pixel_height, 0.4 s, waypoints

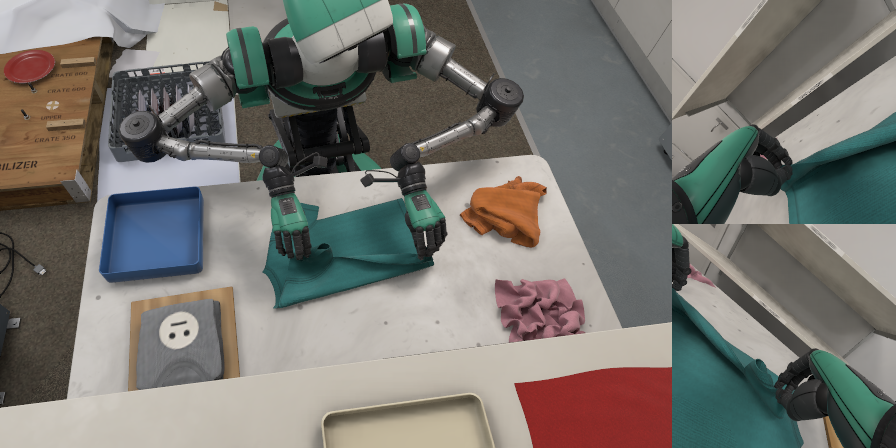R -60 1029 574, 11 92 -37, 26 -38 -88, 0, tips 17 47 121, 23 58 126, 4 56 124, -12 51 122, -28 53 109. L 216 1037 580, 15 87 -47, -24 50 83, 0, tips 16 -46 122, 21 -59 126, 4 -54 125, -12 -52 122, -28 -53 109. Base. Camera 1093, 1 85 53, 100 -2 0

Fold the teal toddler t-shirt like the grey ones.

R301248052501499500500t502522488i497482493m501494496r500500500l500500500 L418249045500500500500t503477488i499519492m501506497r500500500l500500500 B500500501
